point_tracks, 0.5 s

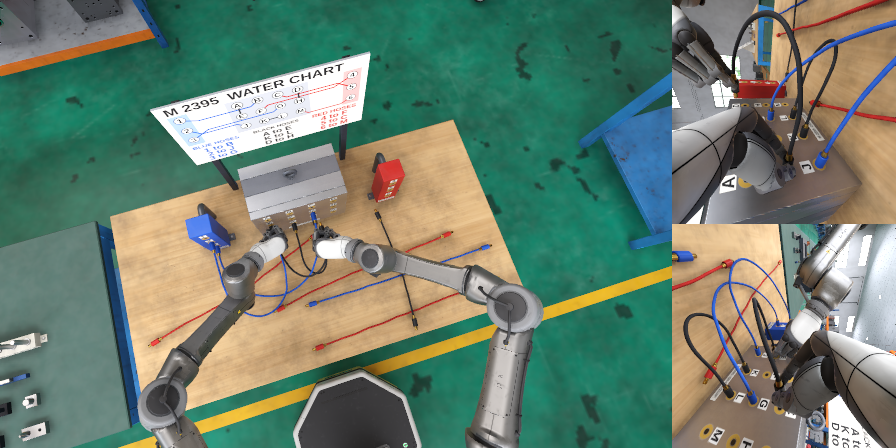R -40 24 1183, -22 -54 81, -95 29 -7, 2, tips 16 37 134, 17 63 136, 7 49 67, -11 46 60. L -203 24 1260, -22 -54 82, -96 28 -7, 1, tips 17 -40 133, 17 -64 136, 7 -49 68, -11 -47 60. Base. Camera 1350, 1 -24 -97
0: (330.3, 255.2, 1.086)
1: (325.3, 229.9, 1.184)
2: (318.1, 232.1, 1.182)
3: (0.016, 0.037, 0.134)
4: (0.017, 0.063, 0.136)
5: (0.007, 0.049, 0.067)
6: (-0.011, 0.046, 0.060)
10: (274.8, 253.0, 1.162)
11: (268.2, 231.4, 1.259)
12: (274.4, 229.6, 1.261)
13: (0.017, -0.040, 0.133)
14: (0.017, -0.064, 0.136)
15: (0.007, -0.049, 0.068)
16: (-0.011, -0.047, 0.060)
base: (0.000, 0.000, 0.000)

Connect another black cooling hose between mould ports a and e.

0: (330.3, 255.0, 1.086)
1: (324.9, 229.9, 1.184)
2: (318.5, 231.9, 1.183)
3: (0.026, 0.058, 0.126)
4: (0.021, 0.041, 0.127)
5: (0.007, 0.049, 0.066)
10: (273.2, 250.1, 1.164)
11: (266.6, 228.7, 1.261)
12: (272.7, 226.9, 1.262)
13: (0.026, -0.079, 0.112)
14: (0.027, -0.021, 0.109)
15: (0.007, -0.049, 0.067)
